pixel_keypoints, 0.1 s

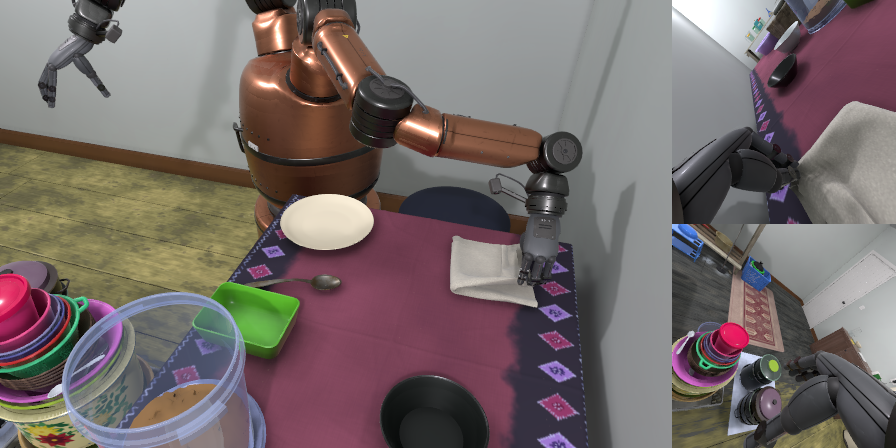R -504 -248 924, 2 80 60, -90 28 -34, 81, tips 13 -10 103, 18 89 104, 3 90 105, -11 90 102. L 328 95 821, 1 82 57, 25 -55 80, 0, tips 13 -34 105, 18 -42 106, 3 -39 105, -11 -38 102. Camera 617, -2 -80 -60

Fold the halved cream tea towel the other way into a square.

R221215500 L704497499687575501688589497t503474486i497517492m501508495r500500500
